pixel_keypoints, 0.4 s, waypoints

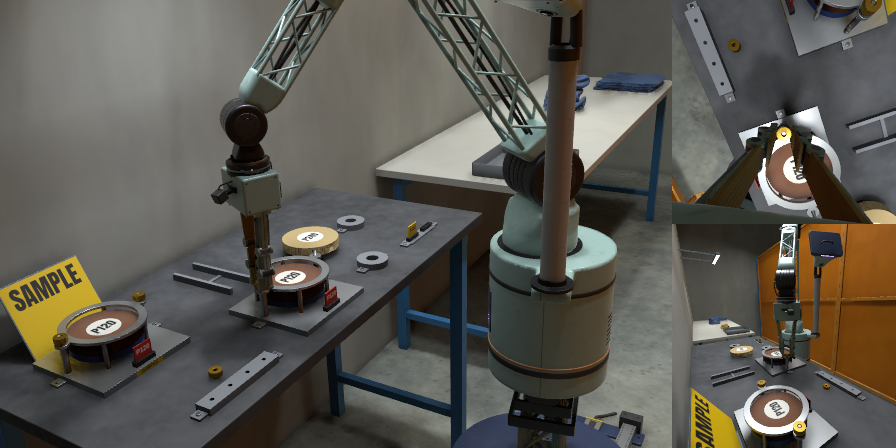R -161 112 1553, 7 93 36, -49 -29 82, 27. Base. Camera 1619, -6 -93 -36

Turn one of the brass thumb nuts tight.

R420499500431584497420570503
